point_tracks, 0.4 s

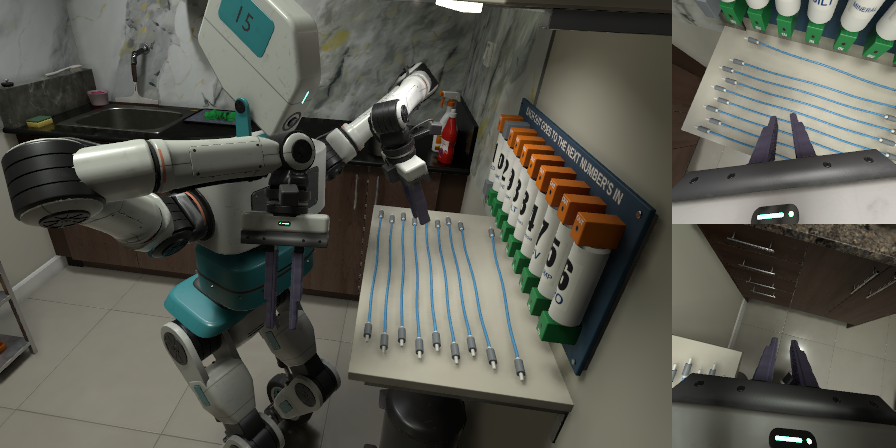R -83 149 651, -5 100 7, -100 -5 2, 23. L 199 -21 981, 36 75 56, 30 47 -83, 24. Base. Camera 582, 4 -87 -48
0: (284.8, 241.9, 0.642)
1: (295.1, 319.3, 0.651)
2: (267.6, 317.7, 0.651)
10: (406.1, 172.3, 0.914)
11: (424.1, 218.3, 0.963)
12: (415.4, 209.9, 0.999)
base: (0.000, 0.000, 0.000)

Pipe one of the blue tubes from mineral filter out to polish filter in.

0: (285.0, 242.2, 0.642)
1: (295.5, 319.6, 0.650)
2: (267.9, 318.1, 0.651)
10: (406.2, 172.4, 0.914)
11: (424.2, 218.4, 0.963)
12: (415.4, 210.0, 0.999)
base: (0.000, 0.000, 0.239)
